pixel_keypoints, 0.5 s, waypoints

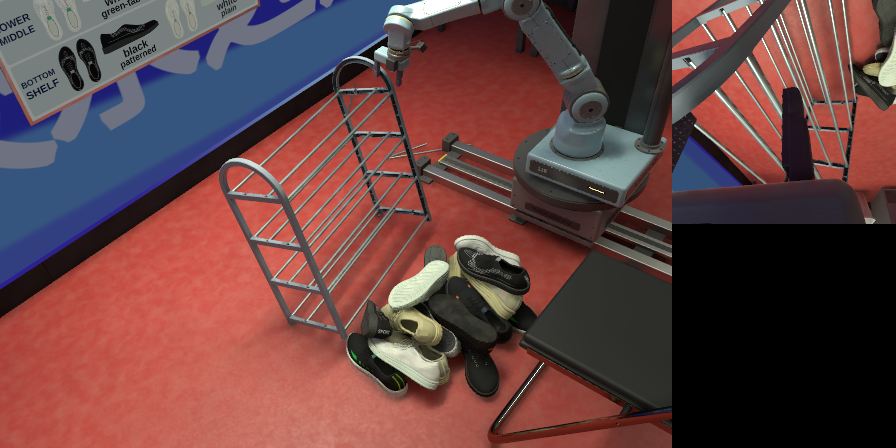R 188 -437 1899, 2 69 72, 76 46 -46, 72. Base. Camera 1593, -10 -73 -67

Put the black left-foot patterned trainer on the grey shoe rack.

R560241511549288509573300505 B500479500
